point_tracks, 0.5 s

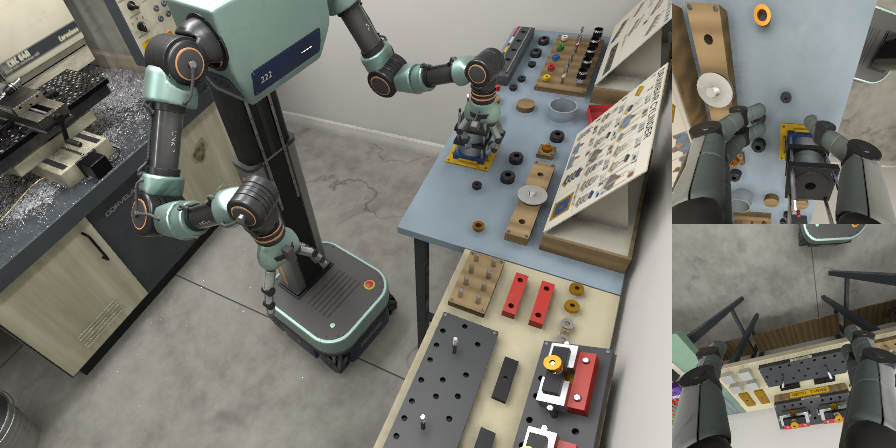R -83 123 947, 25 69 68, 65 -64 41, 126, tips 0 -75 146, 12 74 147, -12 74 147. L 394 -214 1256, 17 68 72, -86 -25 44, 42, tips 0 31 145, 12 -28 147, -12 -28 146. Base. Camera 1866, -15 -66 -74
0: (275.0, 244.4, 0.865)
1: (269.8, 307.9, 0.917)
2: (318.1, 258.6, 0.977)
3: (0.000, -0.075, 0.146)
4: (0.012, 0.074, 0.147)
5: (-0.012, 0.074, 0.147)
10: (481.4, 107.4, 1.170)
11: (467.6, 143.0, 1.269)
12: (490.2, 147.0, 1.242)
13: (0.000, 0.031, 0.145)
14: (0.012, -0.028, 0.147)
15: (-0.012, -0.028, 0.146)
base: (0.000, 0.000, 0.000)

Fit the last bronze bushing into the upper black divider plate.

0: (275.0, 244.9, 0.865)
1: (269.8, 308.3, 0.917)
2: (318.1, 259.0, 0.977)
10: (483.2, 151.0, 1.134)
11: (467.7, 183.1, 1.235)
12: (490.9, 188.6, 1.209)
13: (0.000, 0.030, 0.145)
14: (0.012, -0.029, 0.147)
15: (-0.012, -0.029, 0.146)
